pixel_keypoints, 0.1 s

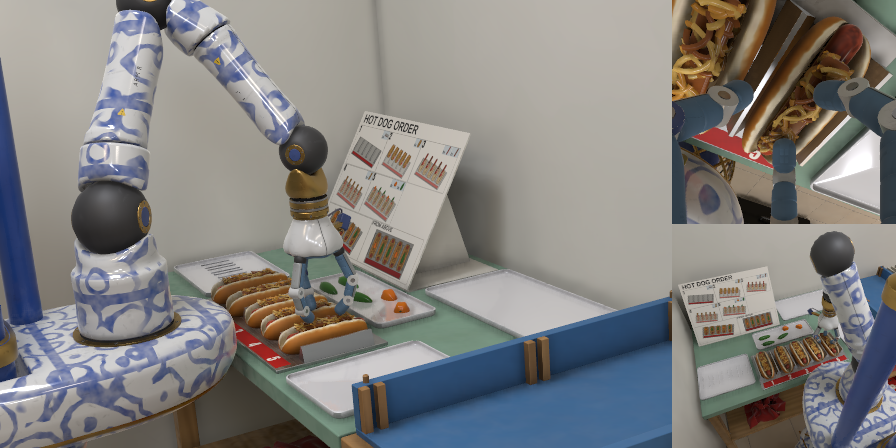R -26 131 1727, 9 96 25, 46 18 -87, 46, tips 0 -31 147, 27 15 147, -27 16 146. Base. Camera 609, -9 -97 -24

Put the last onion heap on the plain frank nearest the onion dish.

R475506499475609498492622500t500503500i498499500m502499500 B500500500
